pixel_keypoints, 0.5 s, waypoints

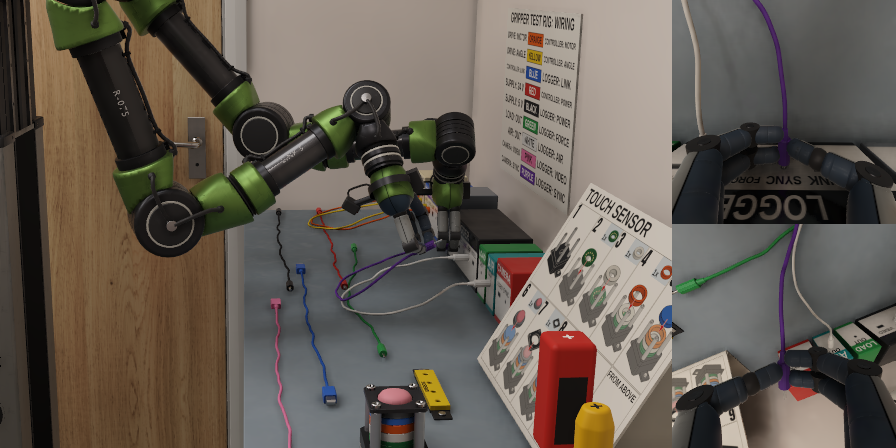R 136 44 1509, 43 83 34, 12 -43 89, 3, tips 0 -10 126, 12 9 130, -12 11 131. L 208 50 1867, -1 97 23, -1 -23 97, 4, tips 0 11 127, 12 -9 130, -12 -10 130. Base. Camera 527, 1 -97 -23

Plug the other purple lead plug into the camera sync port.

R554443500586545501587537499t500508495i500492496m500490494 L617445501613535499615539502t500491495i500507496m500509496 B500500500
